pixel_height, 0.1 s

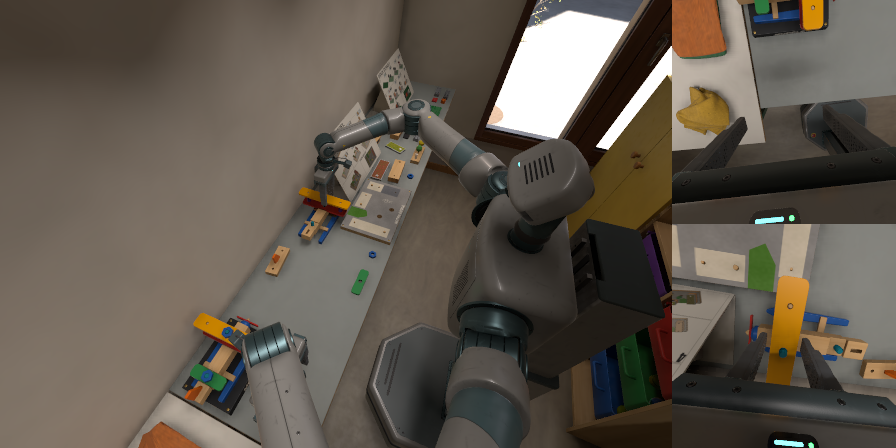R -38 926 940, 0 100 0, -41 0 -91, 57. L -104 755 167, 0 100 0, 36 0 93, 128. Base. Camera 1052, 0 76 65, 100 0 0

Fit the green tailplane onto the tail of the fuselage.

R328194150500490500500 L288390298500500500500 B500500500
